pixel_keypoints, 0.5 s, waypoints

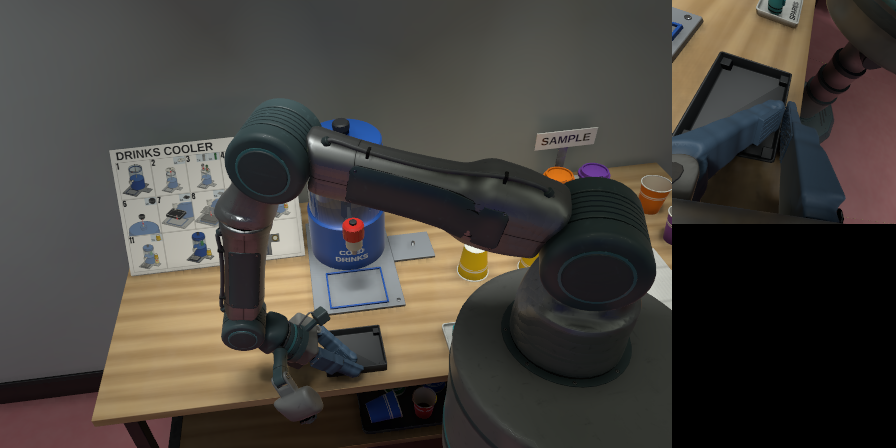R 34 278 1090, 78 44 45, 9 63 -77, 2. Base. Camera 936, -6 -77 -64

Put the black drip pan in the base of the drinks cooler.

R466672489516699488517710492 B499501500
